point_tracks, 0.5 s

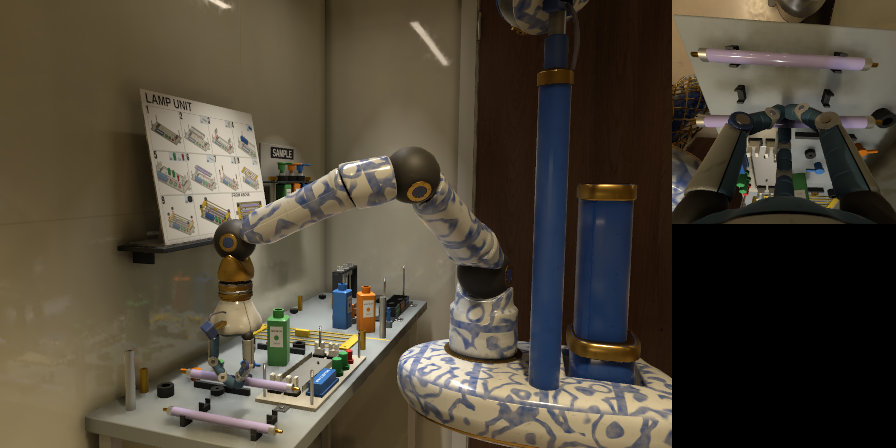R -178 279 947, -1 100 8, -67 -7 74, 8, tips 0 -5 146, 6 4 146, -20 12 146. Base. Camera 430, 0 -100 -8
0: (234.8, 313.0, 0.937)
1: (239.8, 381.1, 0.937)
2: (231.3, 376.6, 0.957)
3: (0.000, -0.005, 0.146)
4: (0.006, 0.004, 0.146)
5: (-0.020, 0.012, 0.146)
base: (0.000, 0.000, 0.000)

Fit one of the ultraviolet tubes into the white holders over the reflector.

0: (274.6, 277.2, 1.014)
1: (276.7, 338.4, 1.026)
2: (266.8, 337.1, 1.030)
3: (0.000, 0.005, 0.140)
4: (-0.006, -0.004, 0.137)
5: (-0.007, 0.004, 0.140)
